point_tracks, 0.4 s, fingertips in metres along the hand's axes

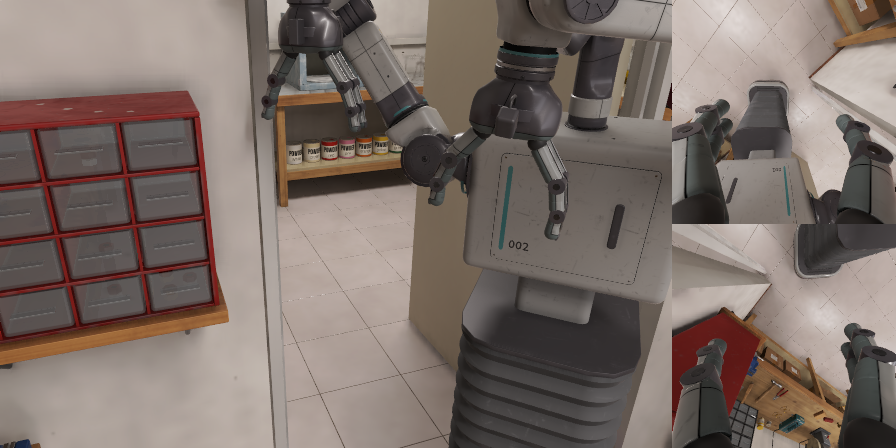R -36 -160 790, 0 91 41, 90 18 -40, 126, tips 0 -75 146, 12 74 147, -12 74 147. L 183 -19 627, -7 90 44, -89 -26 38, 119, tips 0 69 146, 12 -67 147, -12 -67 147. Camera 1607, 0 -91 -41
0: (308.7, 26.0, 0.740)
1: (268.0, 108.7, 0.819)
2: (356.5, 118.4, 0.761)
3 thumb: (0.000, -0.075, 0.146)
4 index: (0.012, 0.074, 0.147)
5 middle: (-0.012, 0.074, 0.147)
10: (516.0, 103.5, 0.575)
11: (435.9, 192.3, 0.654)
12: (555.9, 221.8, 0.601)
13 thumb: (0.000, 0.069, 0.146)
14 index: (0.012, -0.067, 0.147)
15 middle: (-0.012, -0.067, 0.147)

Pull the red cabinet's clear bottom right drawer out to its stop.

0: (307.9, 26.9, 0.740)
1: (267.2, 109.6, 0.818)
2: (355.7, 119.3, 0.760)
10: (462.2, 142.3, 0.586)
11: (379.3, 205.5, 0.665)
12: (456.6, 254.7, 0.631)
13 thumb: (0.000, 0.057, 0.146)
14 index: (0.012, -0.049, 0.147)
15 middle: (-0.012, -0.049, 0.147)
